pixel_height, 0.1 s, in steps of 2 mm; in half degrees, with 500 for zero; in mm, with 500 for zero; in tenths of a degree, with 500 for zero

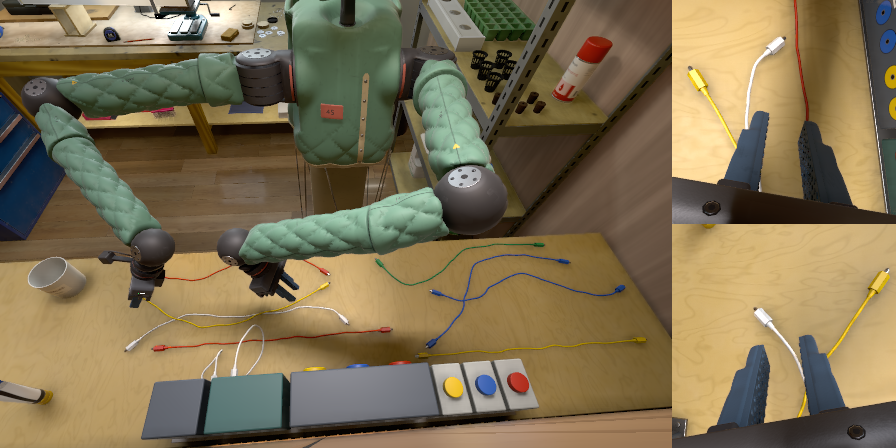R -519 782 299, -52 81 -28, -29 14 95, 25. L -106 780 318, 55 81 -19, -20 -10 -98, 25. Base. Camera 1909, 1 82 57, 100 -2 0

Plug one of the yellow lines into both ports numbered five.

R128291562503521501500 L299285563503480499500
